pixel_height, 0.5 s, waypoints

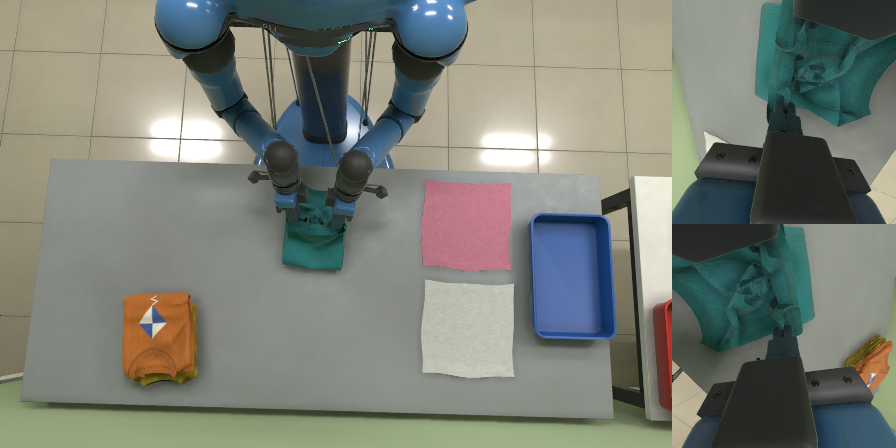R -103 1340 249, 8 88 -46, -14 -45 -88, 3. L 10 1340 236, -18 88 -43, 7 45 89, 4. Base. Camera 1452, 1 99 17, 100 -1 0

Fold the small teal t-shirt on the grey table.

R296202077513499498498 L338206078513501499498 B500500500
